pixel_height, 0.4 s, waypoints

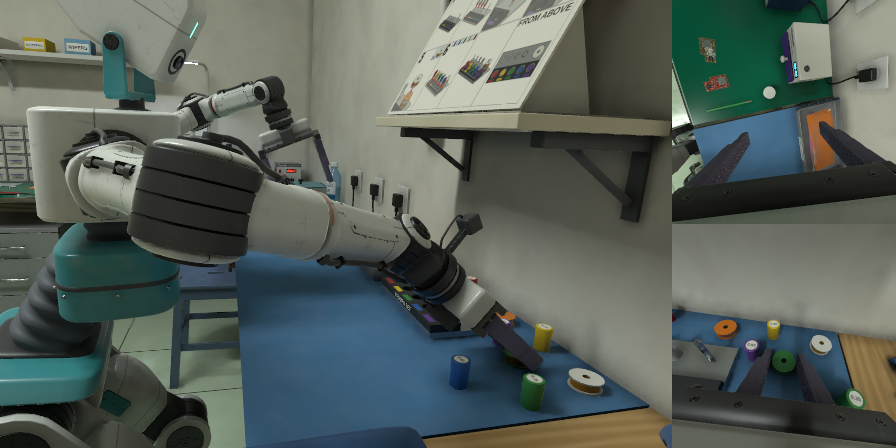R 281 307 590, 75 64 18, 23 0 -97, 46. L -75 157 1154, 36 93 9, 90 -37 21, 128. Base. Camera 326, 1 21 98, 100 -4 0

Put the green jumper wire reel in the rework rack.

R518347022499499500489 L304186169 B500500500
